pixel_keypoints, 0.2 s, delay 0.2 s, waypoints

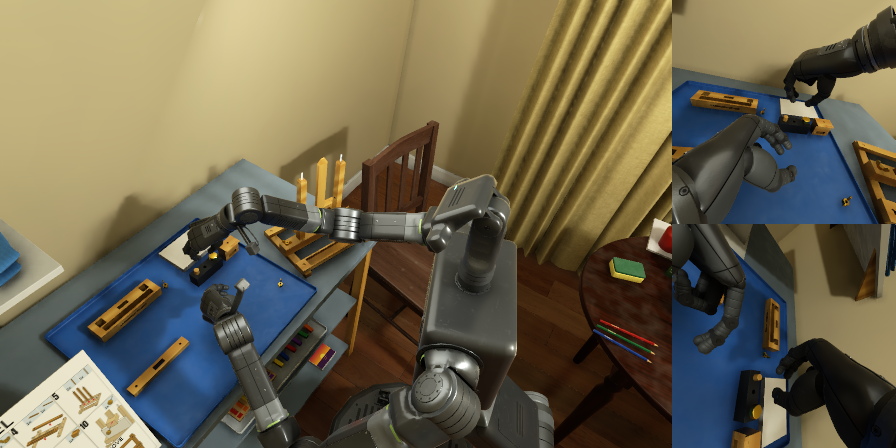R -353 76 1279, -27 40 87, -88 27 -39, 20, tips 15 30 123, 23 65 125, 6 65 125, -10 40 66, -21 39 59. L -272 180 1237, 22 -6 97, 94 29 -19, 24, tips 15 -27 124, 24 -66 125, 6 -66 125, -10 -40 66, -21 -39 60. Base. Camera 1137, 7 -69 -72

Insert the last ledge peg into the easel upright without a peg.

R355521533367549527350557527t500497500i500501500m500501500r500500500l500500500 L373618500404606499386597500t500499500i500500500m500500500r500500500l500500500 B500500500
